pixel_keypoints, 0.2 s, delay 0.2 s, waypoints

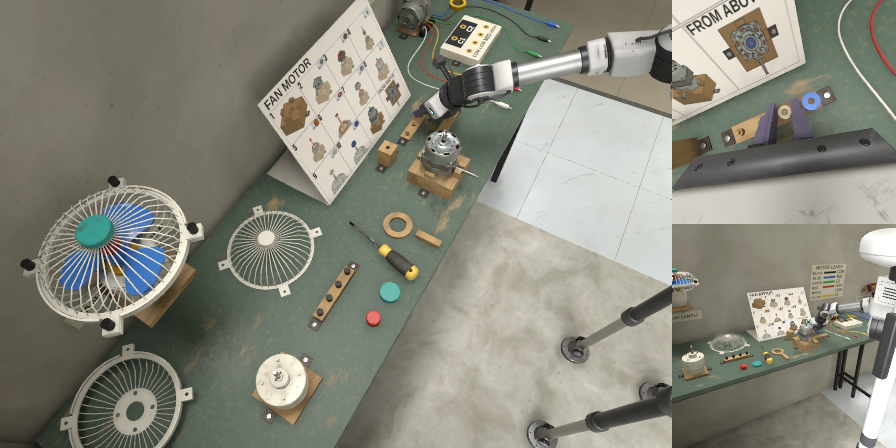R 226 -303 1180, -39 3 92, 70 -64 32, 20. Base. Camera 913, -6 -50 -87

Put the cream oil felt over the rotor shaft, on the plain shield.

R614300478581326481589316479 B500500500
